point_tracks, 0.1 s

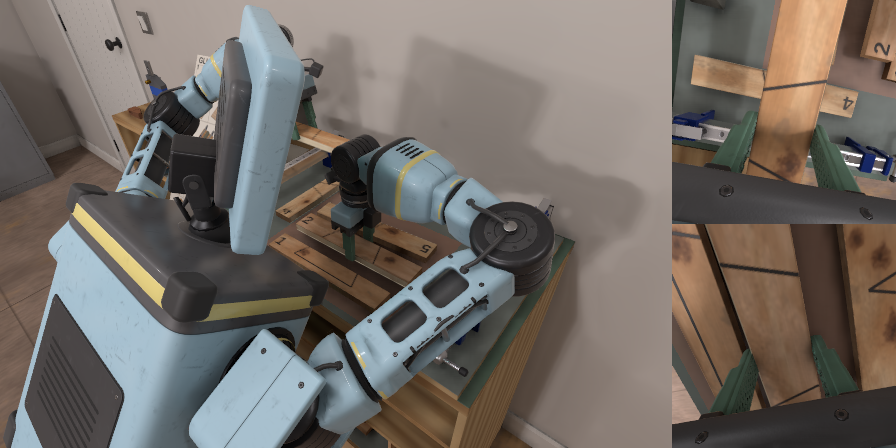R 49 47 838, 6 79 62, 65 -50 57, 50. L -78 -232 991, 26 86 45, -67 49 -56, 50. Base. Camera 612, -6 -79 -61
0: (357.0, 198.4, 0.764)
1: (347.9, 254.7, 0.817)
2: (368.5, 236.9, 0.858)
10: (288.3, 80.3, 0.938)
11: (293.0, 134.7, 0.972)
12: (313.3, 124.5, 1.011)
base: (0.000, 0.000, 0.000)

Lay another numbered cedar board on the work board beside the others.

0: (357.1, 198.5, 0.764)
1: (349.4, 253.4, 0.820)
2: (367.1, 238.1, 0.855)
10: (281.7, 93.9, 0.969)
11: (287.6, 145.4, 1.005)
12: (304.8, 136.6, 1.039)
